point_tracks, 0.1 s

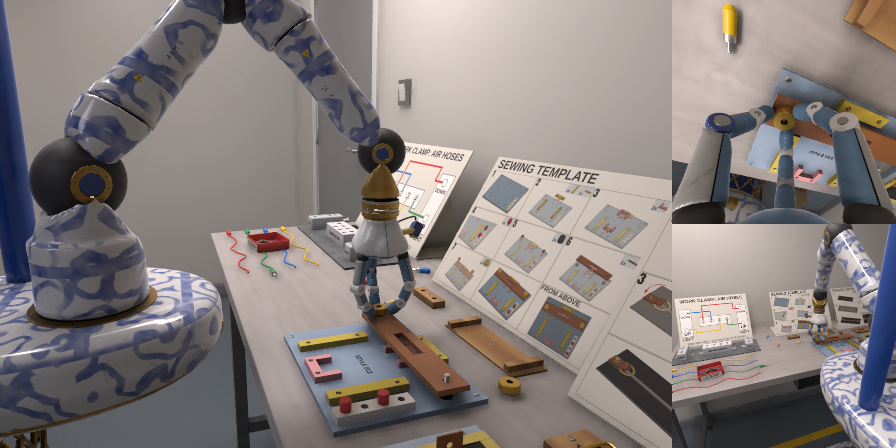R 71 134 809, 0 98 22, 19 21 -96, 27, tips 0 -22 146, 20 9 146, -16 13 147. Base. Camera 360, 0 -97 -22
0: (378.9, 233.5, 0.782)
1: (373.7, 298.5, 0.831)
2: (381.6, 309.1, 0.786)
3: (0.000, -0.022, 0.146)
4: (0.020, 0.009, 0.146)
5: (-0.016, 0.013, 0.147)
base: (0.000, 0.000, 0.000)

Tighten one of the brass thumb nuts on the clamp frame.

0: (381.2, 222.2, 0.775)
1: (373.6, 287.2, 0.830)
2: (386.7, 300.1, 0.772)
3: (0.000, -0.029, 0.146)
4: (0.026, 0.014, 0.146)
5: (-0.025, 0.016, 0.147)
